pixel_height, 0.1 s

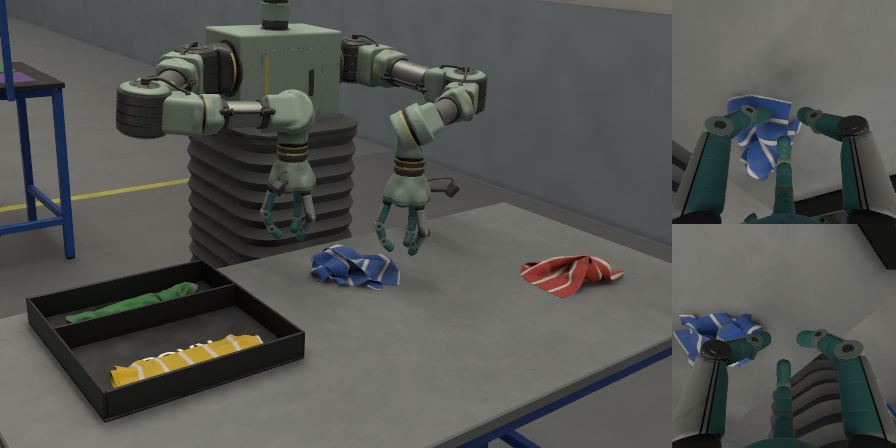R -68 555 1480, 0 100 0, -73 0 69, 34, tips 0 -25 147, 22 12 147, -22 12 146. L 157 570 1468, 0 100 0, 59 0 -81, 35, tips 0 26 147, 22 -13 147, -22 -13 147. Base. Camera 655, 1 34 94, 100 -4 0

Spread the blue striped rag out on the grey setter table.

R290230100500500500501t500500500i500500500m500500500 L403244084500500500499i500500500m500500500 B500500500
